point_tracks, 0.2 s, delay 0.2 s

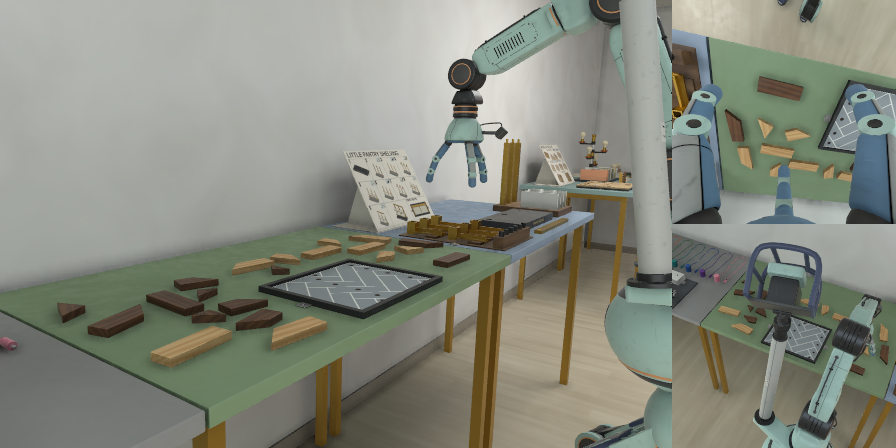R 314 -113 1343, -2 99 17, -82 8 -56, 142, tips 0 -82 147, 71 41 147, -71 41 147. Base. Camera 1130, 2 -99 -17
0: (463.3, 129.3, 1.323)
1: (482.3, 176.8, 1.389)
2: (437.4, 179.1, 1.298)
3: (0.000, -0.082, 0.147)
4: (0.071, 0.041, 0.147)
5: (-0.071, 0.041, 0.147)
base: (0.000, 0.000, 0.000)

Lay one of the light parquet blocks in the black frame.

0: (462.6, 145.8, 1.329)
1: (481.4, 192.4, 1.395)
2: (436.7, 195.7, 1.304)
